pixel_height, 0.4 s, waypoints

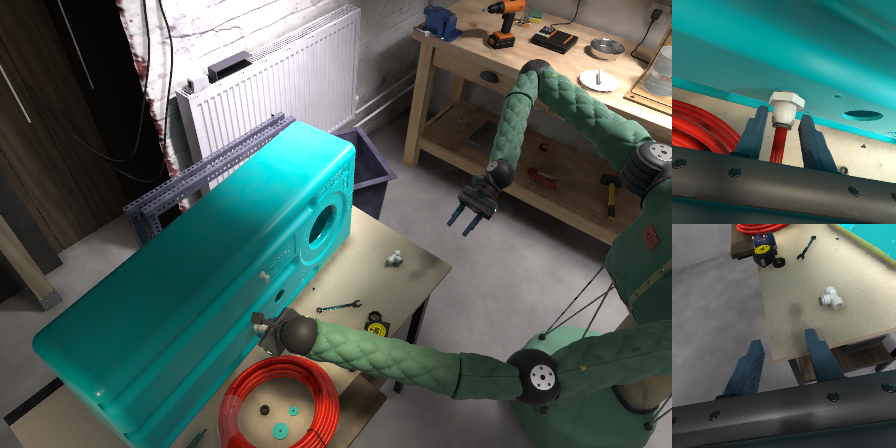R 395 1091 982, -62 50 -61, -70 0 71, 46. L -154 1101 632, -48 73 49, 54 -20 82, 35. Camera 1209, 2 74 67, 100 -2 0

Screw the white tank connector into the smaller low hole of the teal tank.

R457226118 L266328108501500499465
